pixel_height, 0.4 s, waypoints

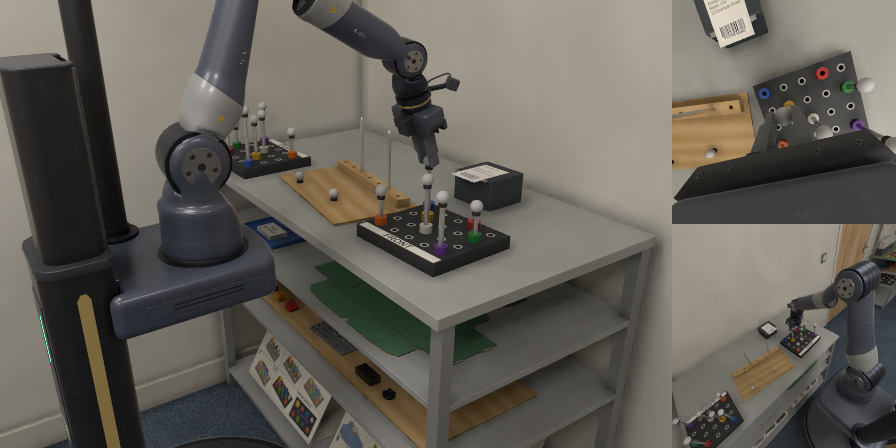R 184 390 1253, 26 95 17, 54 1 -84, 23. Base. Camera 556, -1 39 92, 100 2 0

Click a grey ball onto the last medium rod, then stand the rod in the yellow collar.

R427166147500500500490 B500500500
